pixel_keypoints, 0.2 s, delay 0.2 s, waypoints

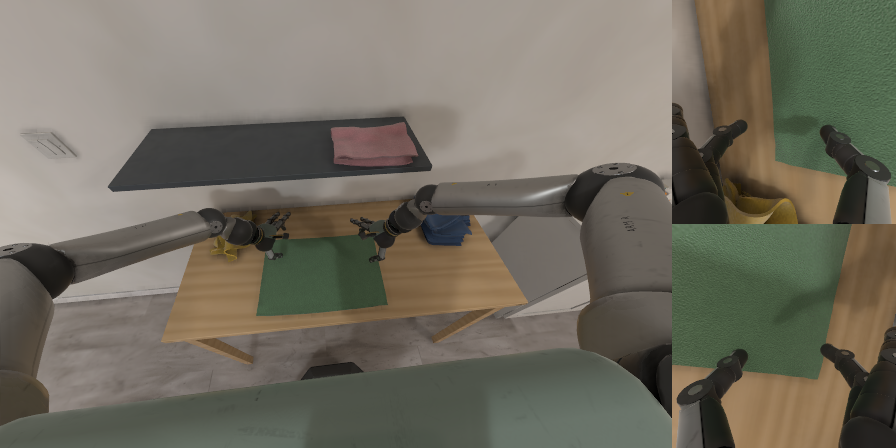R 111 79 805, -39 44 81, -35 -88 31, 83, tips 0 -51 145, 23 103 129, 0 49 147, -23 101 130. L -205 65 839, 29 19 94, -8 98 -18, 83, tips 0 51 145, 23 -103 129, 0 -50 147, -23 -102 129. Base. Head -6 52. Camera 764, 0 -61 -79

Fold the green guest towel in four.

R539525459533566470514526464t500499500i500500500m500500500r500501498 L437517497447545504457502497t500501500i500500500m500500500r500500500 B500500500 E500499
